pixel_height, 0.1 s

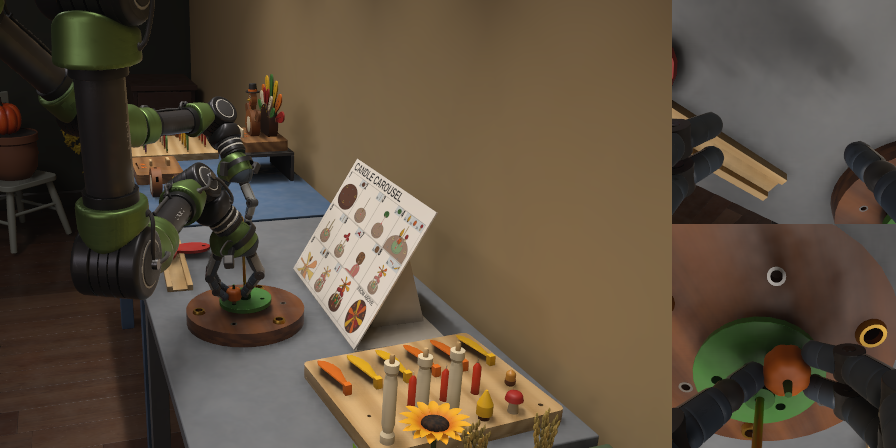R -178 604 1376, -2 98 21, -100 0 -9, 21, tips 0 -19 145, 12 19 147, -12 18 146. L -221 556 1674, -6 99 -12, 79 -3 -61, 75, tips 0 47 145, 12 -46 147, -12 -45 147. Base. Camera 685, 1 32 95, 100 -3 0

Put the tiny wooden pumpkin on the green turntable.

R234292075500500500485t500506498i500494498m500496498 L231217129500500500501t500501500 B500500500
